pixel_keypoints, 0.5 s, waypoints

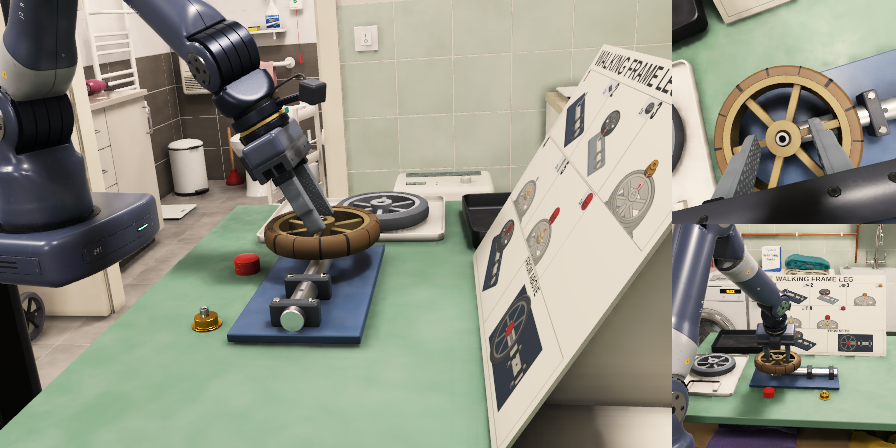R -22 -10 825, 50 84 20, -16 32 -93, 50. Base. Camera 1170, -7 -95 -30

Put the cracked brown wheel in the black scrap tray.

R431362502482479480478491525 B500500500
